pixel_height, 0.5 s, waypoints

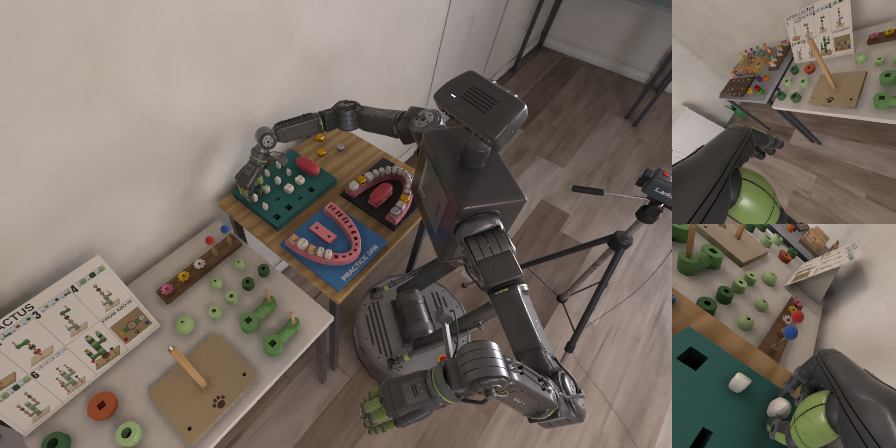R -282 1078 942, 0 100 -1, -67 -1 -75, 11, tips 15 28 124, 16 64 126, 7 44 74, -10 40 66, -22 39 60. L 121 797 186, 0 100 0, 98 0 18, 96, tips 15 12 123, 21 -106 124, 4 -106 125, -13 -107 122, -28 -104 102. Base. Camera 1124, 1 80 61, 100 -1 0

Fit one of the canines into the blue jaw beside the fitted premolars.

R253196046500500500489t500509498i501489497m500500497r500500497l501500497 L395401327500500500500 B500500500
